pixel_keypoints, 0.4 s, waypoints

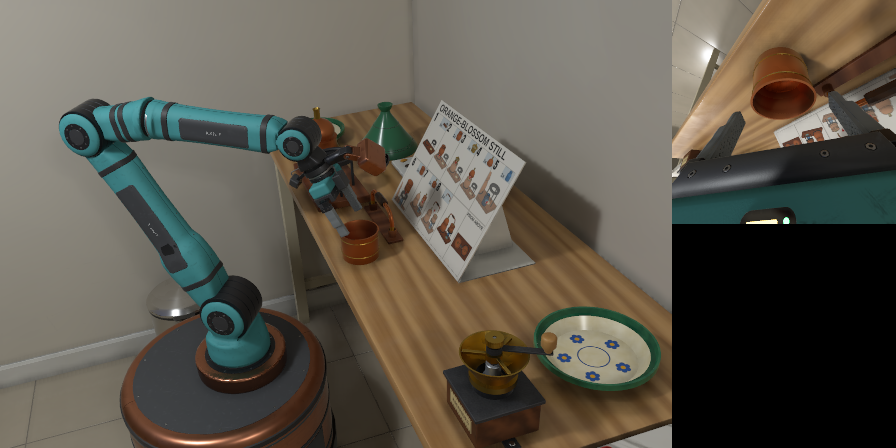R 32 -14 1549, 51 80 32, 28 -51 82, 110. Camera 872, -9 -86 -50

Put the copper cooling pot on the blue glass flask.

R497453509516535509530493508
